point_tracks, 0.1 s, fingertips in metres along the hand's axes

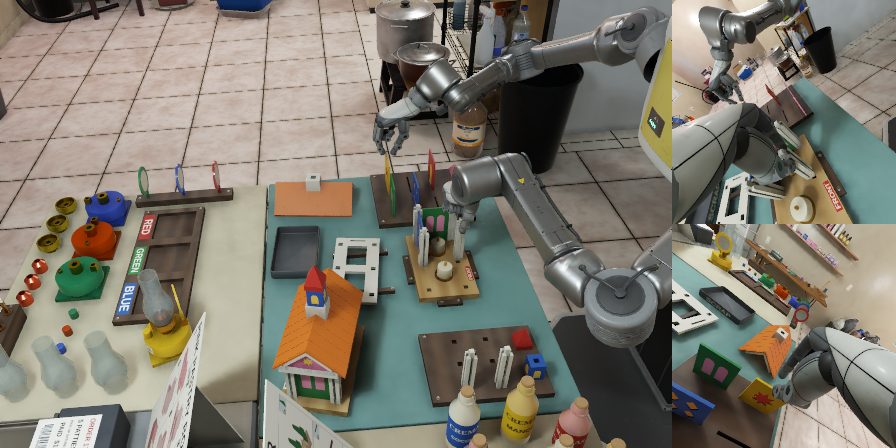R 139 -197 1591, -7 78 63, -100 -2 -9, 3, tips 16 36 135, 17 65 135, 7 47 80, -11 43 71. L 283 -1 1350, 6 75 65, 8 65 -76, 4, tips 16 -37 134, 17 -66 135, 7 -49 68, -11 -47 60. Base. Camera 1008, -5 -77 -64
0: (393.1, 108.7, 1.516)
1: (391.6, 149.2, 1.592)
2: (382.9, 149.0, 1.590)
3 thumb: (0.016, 0.036, 0.135)
4 index: (0.017, 0.065, 0.135)
5 middle: (0.007, 0.047, 0.080)
6 ring: (-0.011, 0.043, 0.071)
10: (464.9, 180.1, 1.272)
11: (461.7, 226.1, 1.341)
12: (459.2, 219.3, 1.359)
13 thumb: (0.016, -0.037, 0.134)
14 index: (0.017, -0.066, 0.135)
15 middle: (0.007, -0.049, 0.068)
16 ring: (-0.011, -0.047, 0.060)
base: (0.000, 0.000, 0.000)

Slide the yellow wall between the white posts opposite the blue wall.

0: (392.4, 111.1, 1.526)
1: (390.9, 151.1, 1.602)
2: (382.2, 150.9, 1.600)
5 middle: (0.007, 0.047, 0.081)
10: (464.9, 180.2, 1.271)
11: (461.6, 225.6, 1.342)
12: (459.4, 219.8, 1.358)
13 thumb: (0.018, -0.056, 0.127)
14 index: (0.020, -0.046, 0.128)
16 ring: (-0.011, -0.046, 0.061)
